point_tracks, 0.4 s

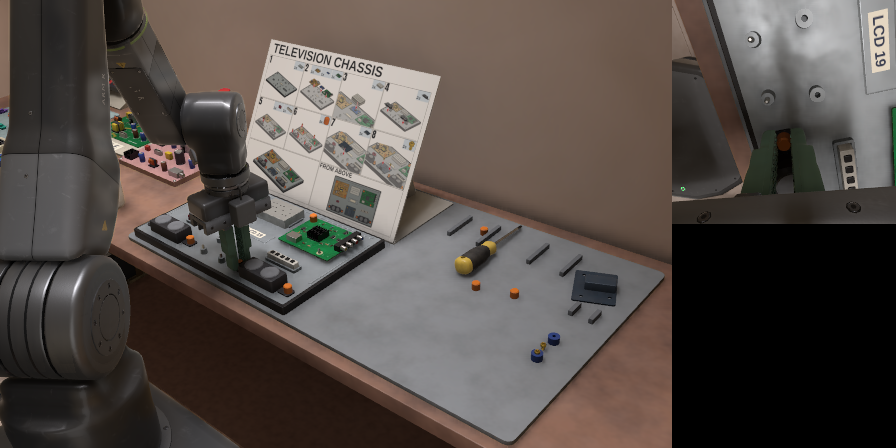R -147 52 1149, 7 86 50, 77 -36 52, 11. Base. Camera 1355, -7 -86 -50
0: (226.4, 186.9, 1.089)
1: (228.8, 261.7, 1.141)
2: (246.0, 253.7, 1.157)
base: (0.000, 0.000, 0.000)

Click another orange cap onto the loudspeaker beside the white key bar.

0: (227.5, 196.1, 1.095)
1: (232.9, 268.6, 1.150)
2: (243.9, 263.4, 1.160)
